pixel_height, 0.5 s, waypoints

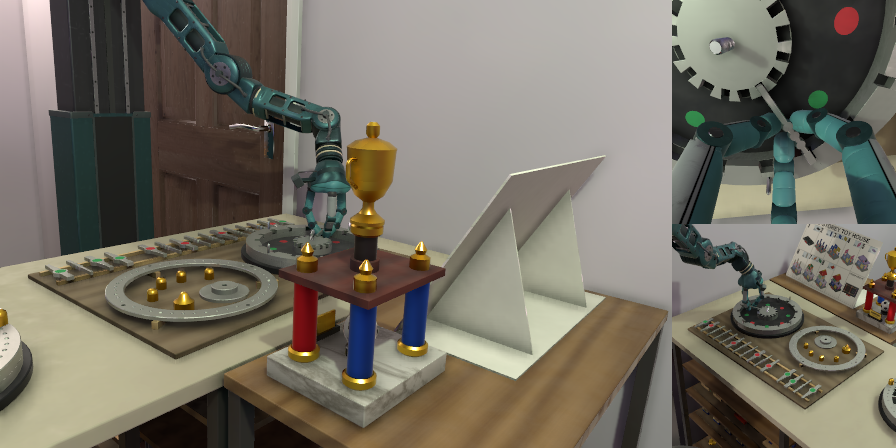R -9 305 1174, -3 100 1, -22 -1 98, 9, tips 0 -11 152, 13 7 153, -10 6 152. Base. Camera 353, 1 24 97, 100 -5 0

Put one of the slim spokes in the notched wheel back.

R324231044500500500491t500502500i495499499m501500499 B500500500
